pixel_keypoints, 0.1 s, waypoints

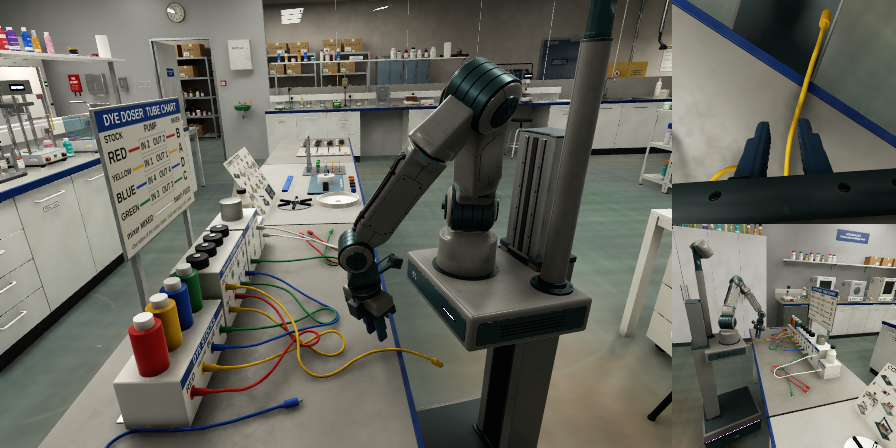R 91 240 883, 23 84 49, 61 26 -75, 25. Base. Camera 599, -3 -94 -35

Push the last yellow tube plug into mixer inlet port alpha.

R529597501532651501546665500 B500500500
